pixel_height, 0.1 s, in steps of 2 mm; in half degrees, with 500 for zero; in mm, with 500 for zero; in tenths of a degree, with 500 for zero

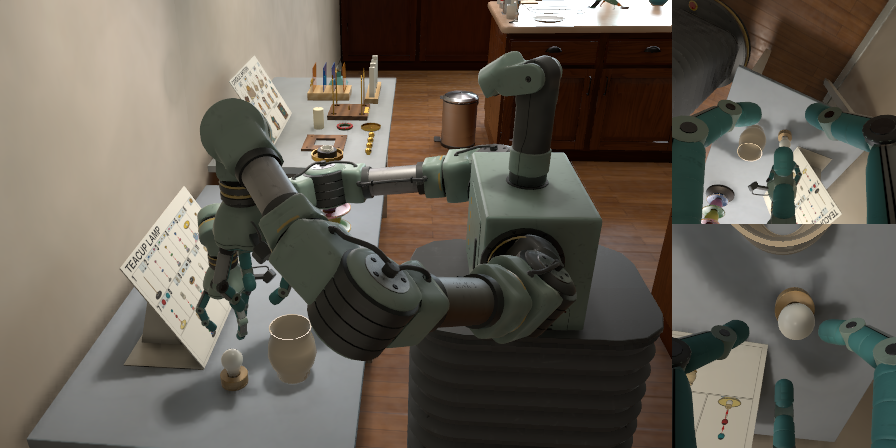R -245 818 1111, 0 100 1, -45 1 -89, 64, tips 0 -40 146, 35 20 146, -34 20 147. L -130 505 758, 0 100 0, -65 0 -76, 41, tips 0 28 146, 25 -15 146, -25 -15 146. Base. Camera 1704, -1 47 89, 100 3 0

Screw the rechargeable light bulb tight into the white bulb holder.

R228336432500500501499t500501500i500500500m500500500 L253292599500500500499t500500500i500500500m500500500 B500500500
